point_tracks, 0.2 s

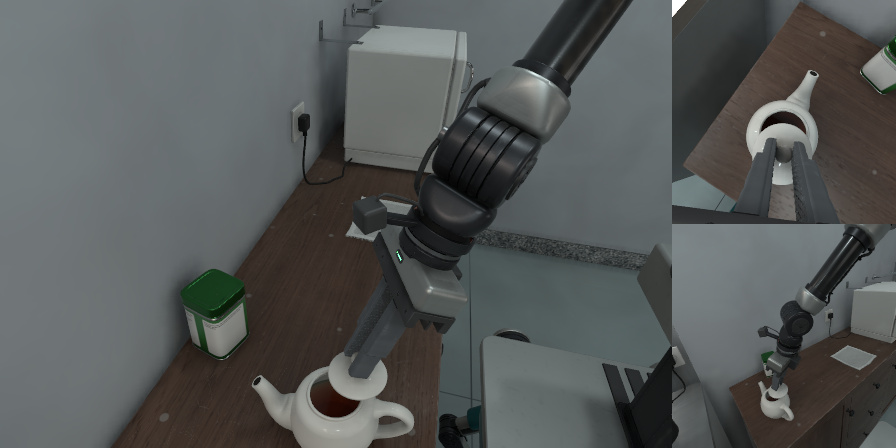R 28 159 500, -39 80 46, -17 -55 82, 18. Camera 562, 3 -83 -55
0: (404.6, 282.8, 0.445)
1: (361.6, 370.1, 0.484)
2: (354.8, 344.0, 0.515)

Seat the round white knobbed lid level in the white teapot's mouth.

0: (401.0, 284.5, 0.445)
1: (357.6, 368.0, 0.489)
2: (352.7, 348.6, 0.512)
